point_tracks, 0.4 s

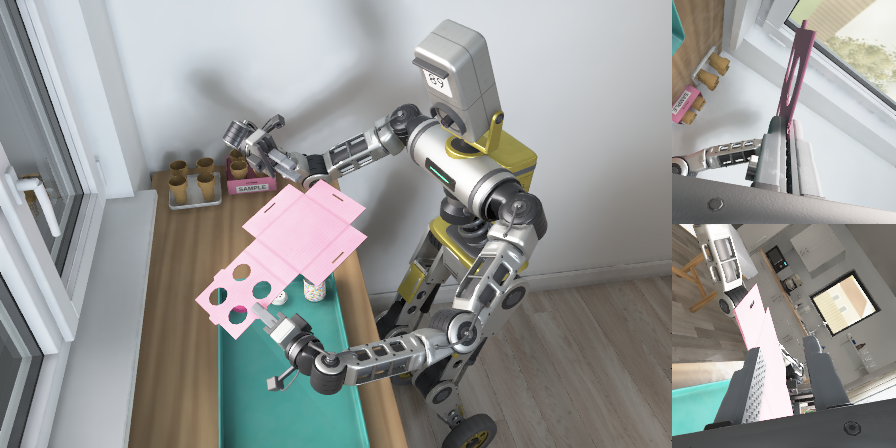R -99 -122 1352, 69 47 -55, -24 -57 -78, 32. L -157 176 1204, -68 -47 55, -28 -53 -80, 1. Base. Camera 1147, 0 -76 -65
0: (259.1, 148.8, 1.418)
1: (294.9, 176.9, 1.372)
2: (288.1, 162.3, 1.332)
10: (296.1, 344.0, 1.138)
11: (255.9, 307.2, 1.196)
12: (259.9, 311.5, 1.213)
base: (0.000, 0.000, 0.000)

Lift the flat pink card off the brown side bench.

0: (261.7, 152.1, 1.423)
1: (297.5, 180.4, 1.377)
2: (290.9, 166.0, 1.336)
10: (296.3, 344.0, 1.138)
11: (256.1, 307.4, 1.196)
12: (259.9, 311.4, 1.212)
